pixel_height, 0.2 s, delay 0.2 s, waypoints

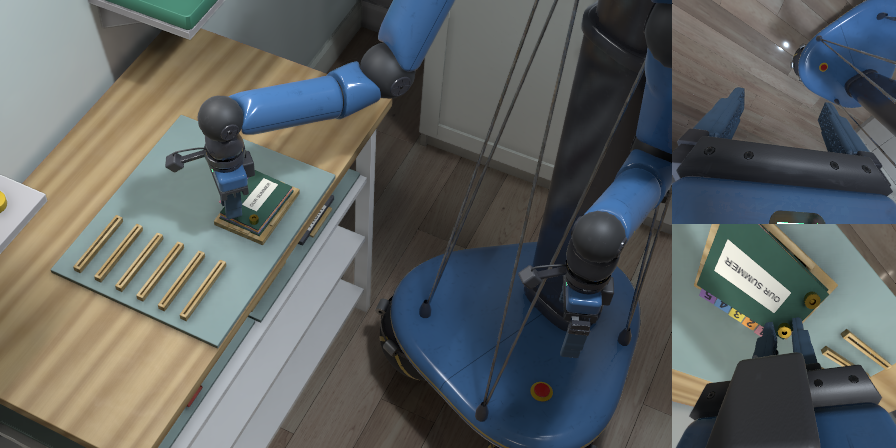R -195 1550 1284, 0 100 0, 33 0 -94, 23. L 369 1502 996, -3 100 -1, 11 1 99, 94. Base. Camera 1607, 0 78 62, 100 0 0

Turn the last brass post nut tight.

R230204057500500500488 L569322105 B500500500
